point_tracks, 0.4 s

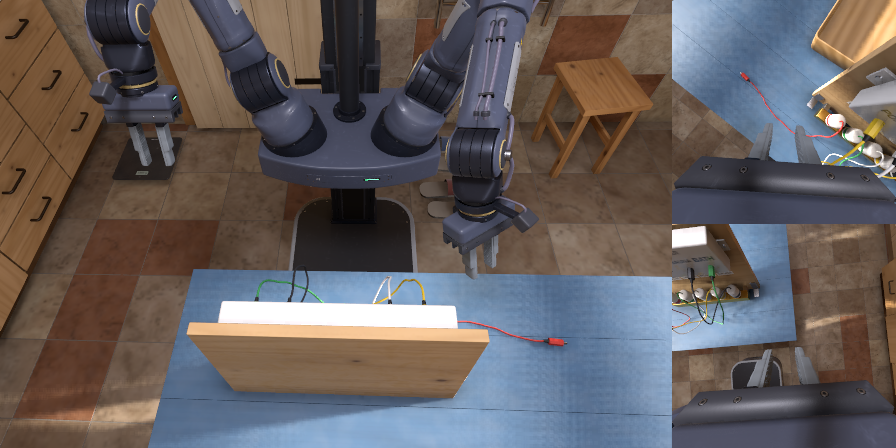R -312 -116 788, 3 82 57, -100 -1 7, 31. L 251 71 780, 22 77 59, -85 45 -27, 31. Base. Camera 1707, -5 -57 -82
0: (137.2, 88.6, 0.719)
1: (170.6, 156.6, 0.786)
2: (142.2, 156.6, 0.790)
10: (477.4, 209.3, 0.709)
11: (468.2, 271.3, 0.773)
12: (491.1, 257.3, 0.787)
base: (0.000, 0.000, 0.000)

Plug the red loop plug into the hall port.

0: (137.3, 88.8, 0.719)
1: (170.7, 156.8, 0.786)
2: (142.2, 156.7, 0.789)
10: (525.1, 228.8, 0.745)
11: (523.3, 283.9, 0.811)
12: (533.7, 263.0, 0.834)
